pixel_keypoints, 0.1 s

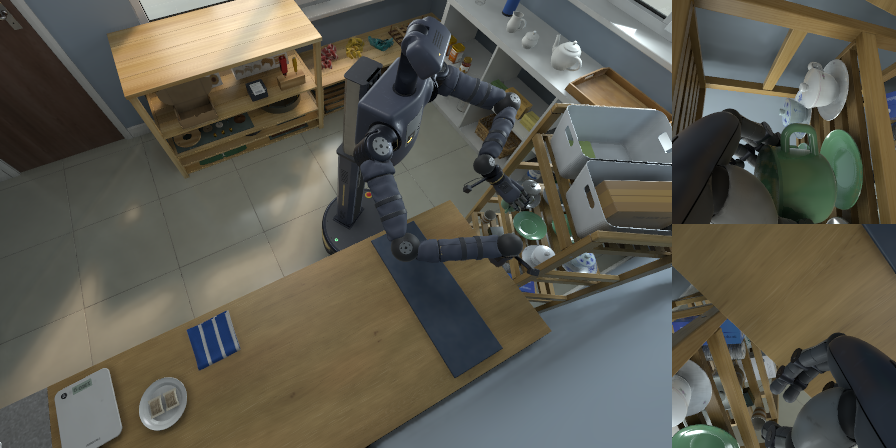R 633 103 1169, 70 -21 68, -41 65 64, 24, tips 15 27 125, 24 66 125, 6 67 125, -10 40 66, -21 39 59. L 696 -93 1268, 61 20 77, -44 -72 53, 65, tips 15 -9 125, 21 -90 128, 4 -89 126, -13 -89 122, -28 -90 109. Base. Camera 1201, 1 -45 -89

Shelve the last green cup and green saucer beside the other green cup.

R659555500676534497665547503t500501499i500500500m500500501r500500500l501500500 L669462507666462506681479514t498482498i500501500m501514499r500502500l500499500 B500500500
